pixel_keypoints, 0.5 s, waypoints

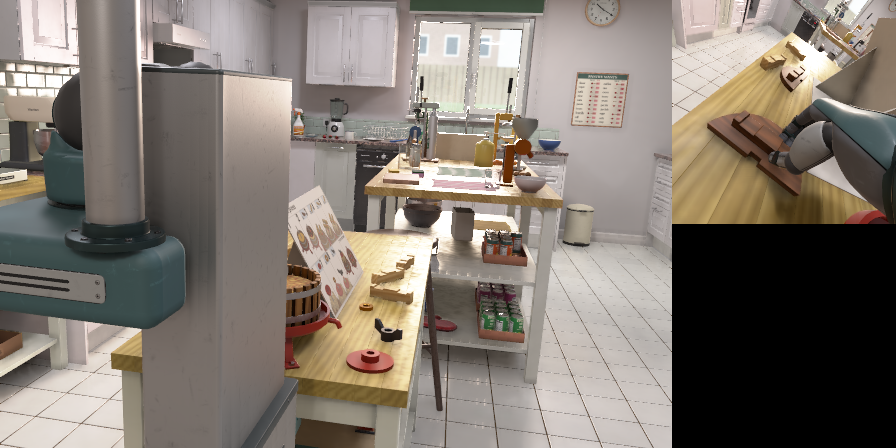R -256 178 1490, -21 94 26, 33 -18 93, 17, tips 15 31 124, 17 64 125, 3 63 125. Base. Camera 531, 4 -98 -21

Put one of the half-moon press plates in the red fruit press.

R405520495394590500398586491t503527489i503482493m501492496 B500500500
